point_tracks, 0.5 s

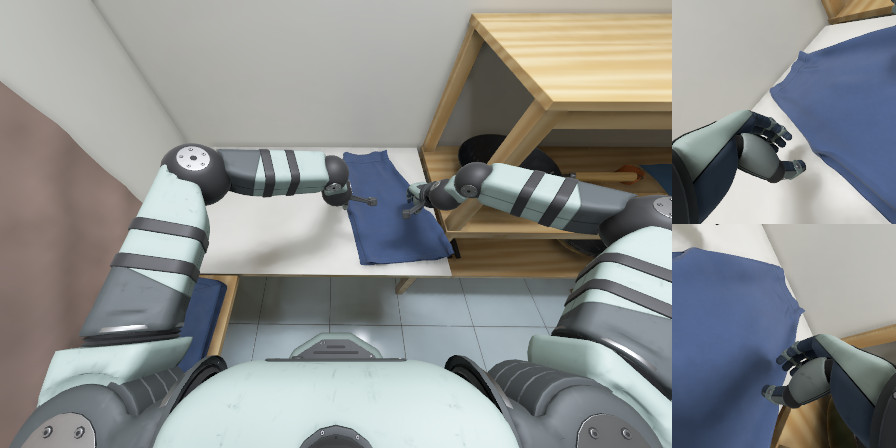R 242 -58 700, 14 49 86, -16 -85 51, 33, tips 12 17 104, 18 62 105, 3 62 105, -11 62 102. L 28 -72 703, 8 50 86, 1 87 -50, 31, tips 12 -18 105, 18 -62 106, 3 -62 105, -10 -62 102. Base. Head 0 57. Camera 627, 0 -54 -84
0: (419.6, 179.2, 0.597)
1: (415.4, 211.4, 0.687)
2: (409.7, 197.9, 0.713)
3: (0.012, 0.017, 0.104)
4: (0.018, 0.062, 0.105)
5: (0.003, 0.062, 0.105)
6: (-0.011, 0.062, 0.102)
10: (341.8, 173.9, 0.599)
11: (344.2, 206.9, 0.690)
12: (343.8, 193.6, 0.716)
13: (0.012, -0.018, 0.105)
14: (0.018, -0.062, 0.106)
15: (0.003, -0.062, 0.105)
16: (-0.010, -0.062, 0.102)
base: (0.000, 0.000, 0.000)
head: (-0.001, 1.000)

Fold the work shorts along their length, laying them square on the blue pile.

0: (419.8, 176.7, 0.629)
1: (417.8, 212.8, 0.708)
2: (411.4, 191.3, 0.753)
3: (0.012, -0.001, 0.105)
4: (0.018, 0.080, 0.105)
5: (0.003, 0.080, 0.105)
6: (-0.011, 0.080, 0.102)
10: (352.1, 176.6, 0.622)
11: (353.6, 213.2, 0.703)
12: (351.7, 191.8, 0.747)
13: (0.012, 0.001, 0.105)
14: (0.018, -0.079, 0.106)
15: (0.003, -0.080, 0.106)
16: (-0.010, -0.080, 0.102)
head: (0.002, 1.000)
